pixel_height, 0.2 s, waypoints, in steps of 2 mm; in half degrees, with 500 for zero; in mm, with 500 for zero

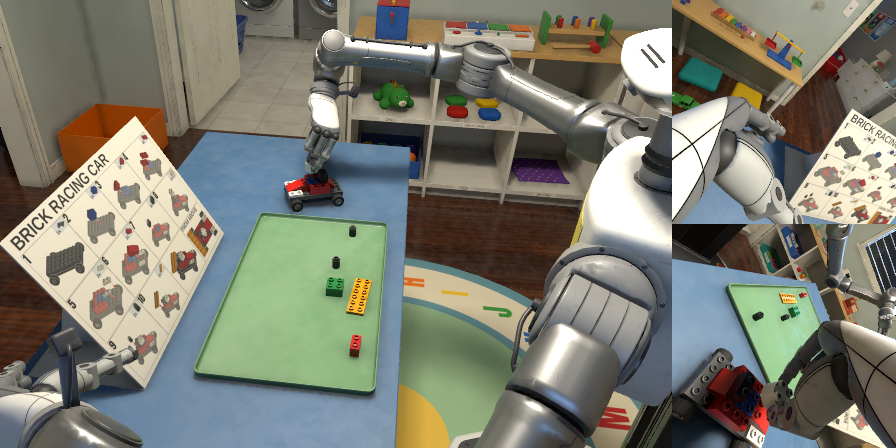R -40 596 1131, -38 92 -12, 26 -2 -97, 14, tips 15 29 134, 17 71 135, 7 48 68, -11 47 60. L -275 464 407, 2 40 92, 96 -26 9, 104, tips 9 10 133, 25 -112 135, 6 -113 135, -11 -113 131. Camera 1459, 1 56 83, 100 -2 0

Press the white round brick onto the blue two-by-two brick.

R313161431503496498486t501516495i502483495m500500500r500499500 L070363498500500500500
